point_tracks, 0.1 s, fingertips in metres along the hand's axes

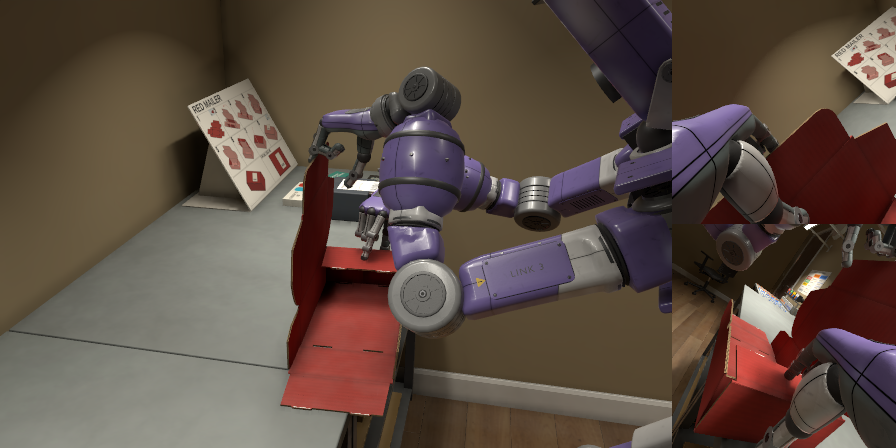R 75 58 1239, -21 98 0, -45 -10 -89, 49, tips 15 3 127, 15 91 127, 6 44 70, -10 40 62. L -7 -92 1061, -34 77 54, 78 55 -29, 39, tips 15 -10 124, 15 -84 126, 6 -44 75, -10 -40 66. Base. Camera 1385, 0 -93 -37
0: (387.2, 192.4, 1.238)
1: (380.8, 254.2, 1.269)
2: (366.7, 252.3, 1.208)
3 thumb: (0.015, 0.003, 0.127)
4 index: (0.015, 0.091, 0.127)
5 middle: (0.006, 0.044, 0.070)
6 ring: (-0.010, 0.040, 0.062)
10: (357.0, 103.8, 0.996)
11: (344.8, 176.7, 1.052)
12: (316.8, 157.7, 1.069)
13 thumb: (0.015, -0.010, 0.124)
14 index: (0.015, -0.084, 0.126)
15 middle: (0.006, -0.044, 0.075)
16 ring: (-0.010, -0.040, 0.066)
base: (0.000, 0.000, 0.000)

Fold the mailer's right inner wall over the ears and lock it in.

0: (382.7, 192.3, 1.240)
1: (376.8, 254.3, 1.269)
2: (365.5, 252.7, 1.207)
3 thumb: (0.015, 0.003, 0.126)
4 index: (0.015, 0.088, 0.127)
5 middle: (0.006, 0.044, 0.067)
6 ring: (-0.010, 0.040, 0.059)
10: (356.7, 104.0, 0.996)
11: (344.6, 176.8, 1.052)
12: (316.5, 157.9, 1.069)
15 middle: (0.006, -0.044, 0.074)
